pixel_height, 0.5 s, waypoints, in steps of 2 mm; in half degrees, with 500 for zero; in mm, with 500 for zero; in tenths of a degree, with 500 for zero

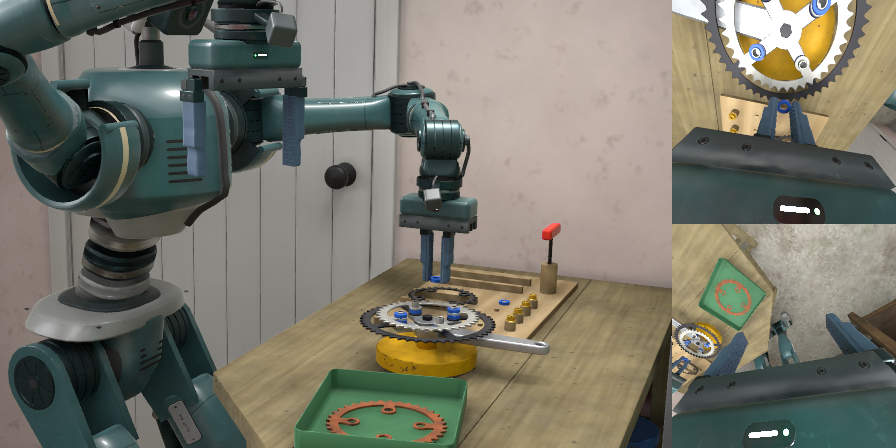R -91 134 996, 0 100 1, -74 0 -67, 110. L 161 373 1465, 0 100 0, -90 0 43, 18. Base. Camera 1339, 0 20 98, 100 -1 0

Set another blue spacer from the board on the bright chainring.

R246157603500500500500 L414283480500501500495 B500500500
